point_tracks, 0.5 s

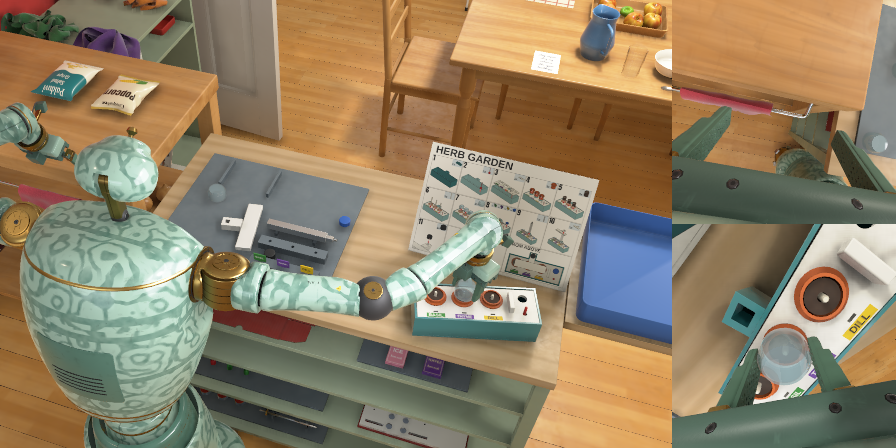R 313 155 1655, -4 68 73, 67 57 -48, 51. L -704 -161 1767, 12 33 93, 95 23 -21, 110. Base. Camera 1391, 2 -70 -72
0: (474.9, 255.3, 1.567)
1: (454.3, 278.5, 1.672)
2: (476.7, 296.6, 1.638)
10: (35.4, 139.2, 1.655)
11: (82.5, 165.5, 1.753)
12: (38.3, 154.9, 1.780)
base: (0.000, 0.000, 0.000)

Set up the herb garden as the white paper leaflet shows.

0: (478.5, 260.1, 1.563)
1: (456.4, 281.6, 1.668)
2: (475.3, 298.4, 1.642)
10: (35.4, 139.2, 1.655)
11: (82.4, 165.5, 1.754)
12: (38.3, 154.9, 1.780)
